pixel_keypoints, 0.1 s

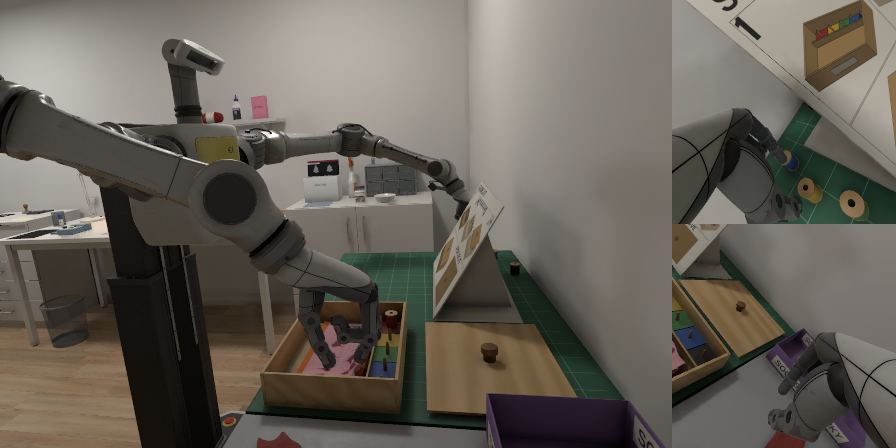R 10 158 493, 8 98 20, 99 -11 13, 10, tips 16 32 134, 17 69 135, 7 47 80, -11 43 71. L 450 29 1345, 7 98 21, -75 -8 66, 27, tips 14 -21 134, 16 -81 135, 7 -47 80, -11 -44 71. Base. Camera 430, -8 -98 -21

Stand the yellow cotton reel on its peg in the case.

R500551500493696499521690501t500500500i500500500m500499500r500500500 L634458500626511502642513497t500500500i500500500m500500500r500500499 B500500500
